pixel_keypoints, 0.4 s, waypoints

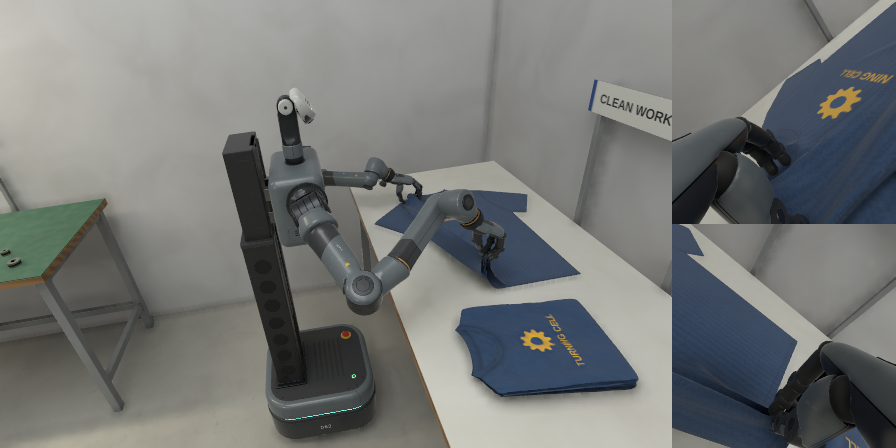R 446 84 1199, 10 85 51, 99 -16 7, 0, tips 15 38 123, 24 50 125, 6 51 124, -13 48 121. L 327 -112 1760, 34 79 51, -93 36 7, 54, tips 18 -13 123, 27 -84 125, 6 -84 125, -16 -84 121. Base. Camera 1655, -11 -86 -51

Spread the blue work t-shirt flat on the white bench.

R651489500644541500651540500t506534482i498479489m500490494r500500500 L560426500558467500577457500t499509500i500500500m500500500r500500500 B500500500
